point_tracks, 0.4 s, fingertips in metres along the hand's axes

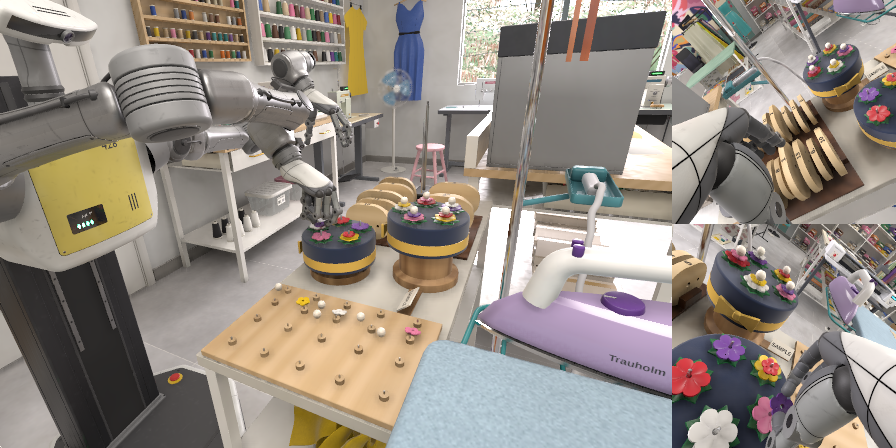R -35 0 818, 5 92 38, 82 18 -55, 9, tips 17 33 122, 18 69 124, 7 48 70, -11 45 62. L -31 -237 1049, 5 92 38, -93 -10 36, 104, tips 9 10 133, 25 -112 135, 6 -113 135, -11 -113 131. Base. Camera 452, -5 -92 -38
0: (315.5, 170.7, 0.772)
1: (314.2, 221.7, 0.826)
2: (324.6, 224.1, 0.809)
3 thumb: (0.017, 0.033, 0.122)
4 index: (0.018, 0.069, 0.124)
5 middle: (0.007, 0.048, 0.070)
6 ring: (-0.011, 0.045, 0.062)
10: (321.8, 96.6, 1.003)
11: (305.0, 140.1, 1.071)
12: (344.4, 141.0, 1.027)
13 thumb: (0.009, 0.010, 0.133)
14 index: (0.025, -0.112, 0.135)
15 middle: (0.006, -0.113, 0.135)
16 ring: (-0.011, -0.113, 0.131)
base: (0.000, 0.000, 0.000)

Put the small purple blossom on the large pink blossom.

0: (315.8, 172.4, 0.772)
1: (316.0, 223.7, 0.824)
2: (323.1, 225.3, 0.813)
3 thumb: (0.017, 0.039, 0.121)
4 index: (0.019, 0.064, 0.122)
10: (321.7, 96.6, 1.003)
11: (305.0, 140.1, 1.071)
12: (344.4, 141.0, 1.027)
